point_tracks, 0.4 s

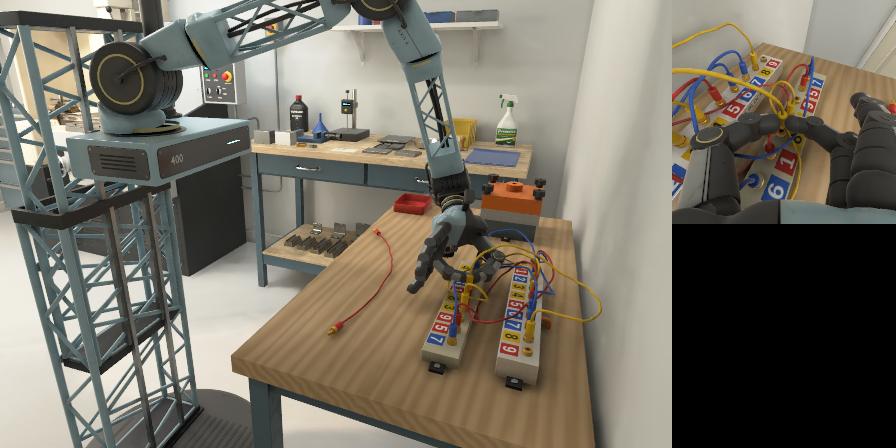R 254 106 872, -5 73 -68, -100 -3 4, 4, tips 0 -17 159, 30 95 176, 0 11 162, -30 102 174. Base. Camera 1350, 0 -94 -35
0: (458.4, 231.5, 0.954)
1: (473.1, 278.1, 0.872)
2: (460.4, 277.7, 0.873)
3: (0.000, -0.017, 0.159)
4: (0.030, 0.095, 0.176)
5: (0.000, 0.011, 0.162)
6: (-0.030, 0.102, 0.174)
base: (0.000, 0.000, 0.000)

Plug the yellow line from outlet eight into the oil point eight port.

0: (458.0, 233.5, 0.958)
1: (471.5, 280.0, 0.876)
2: (461.0, 279.6, 0.877)
3: (0.000, 0.000, 0.148)
4: (0.030, 0.093, 0.177)
5: (0.000, -0.016, 0.143)
6: (-0.030, 0.107, 0.171)
